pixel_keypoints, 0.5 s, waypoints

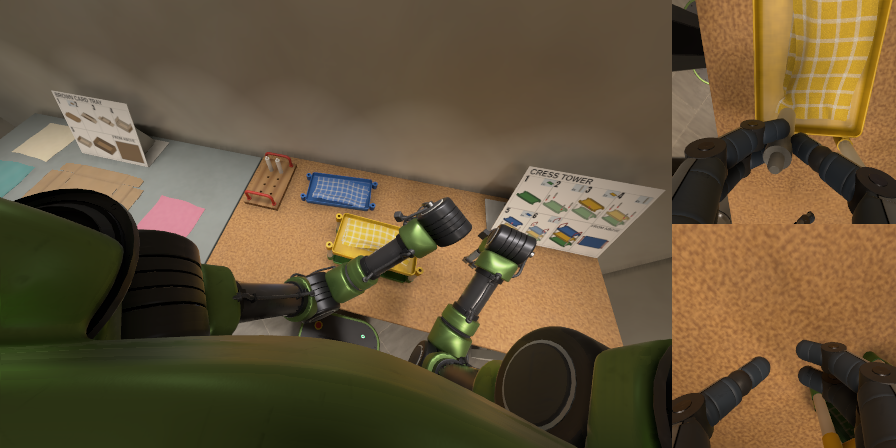R 454 109 740, 0 46 89, -74 59 -31, 21, tips 0 -20 145, 12 18 146, -12 18 147. L 228 57 663, -3 52 85, 34 -80 50, 5, tips 0 13 144, 12 -4 144, -12 -14 147. Base. Camera 870, 0 -46 -89

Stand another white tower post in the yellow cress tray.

R658526500640541502631554498t500500500i500500500m500501500 L612519479593545478592551485t500482492i500501500m500528485 B500500500
